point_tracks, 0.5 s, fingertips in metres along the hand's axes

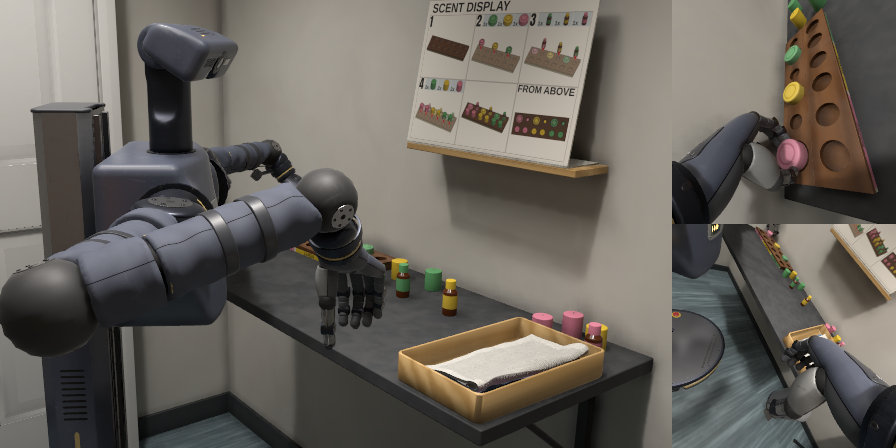R 4 138 991, -2 97 24, 32 -22 92, 62, tips 15 9 125, 21 85 125, 4 85 126, -13 86 122, -27 88 109. L -82 -5 2093, 10 90 42, -89 -11 45, 40, tips 15 -20 124, 24 -76 125, 5 -75 125, -10 -43 56, -22 -42 51. Base. Camera 1342, 1 -97 -24
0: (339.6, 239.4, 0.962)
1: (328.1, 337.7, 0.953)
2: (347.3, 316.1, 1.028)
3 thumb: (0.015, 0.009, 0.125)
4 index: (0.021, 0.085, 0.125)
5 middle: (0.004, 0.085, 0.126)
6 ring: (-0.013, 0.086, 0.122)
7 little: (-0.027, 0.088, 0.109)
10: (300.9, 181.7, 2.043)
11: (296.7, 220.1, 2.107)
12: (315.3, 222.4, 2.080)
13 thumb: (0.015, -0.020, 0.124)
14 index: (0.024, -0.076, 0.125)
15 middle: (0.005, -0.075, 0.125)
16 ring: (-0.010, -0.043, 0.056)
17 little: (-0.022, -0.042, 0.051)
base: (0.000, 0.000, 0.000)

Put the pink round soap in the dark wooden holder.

0: (339.6, 239.5, 0.962)
1: (328.1, 337.8, 0.953)
2: (347.3, 316.0, 1.029)
4 index: (0.021, 0.086, 0.125)
5 middle: (0.004, 0.086, 0.126)
10: (301.2, 183.0, 2.044)
11: (299.0, 221.7, 2.104)
12: (313.0, 223.5, 2.084)
13 thumb: (0.016, -0.035, 0.121)
14 index: (0.023, -0.070, 0.125)
15 middle: (0.006, -0.067, 0.122)
16 ring: (-0.011, -0.042, 0.056)
17 little: (-0.021, -0.041, 0.052)
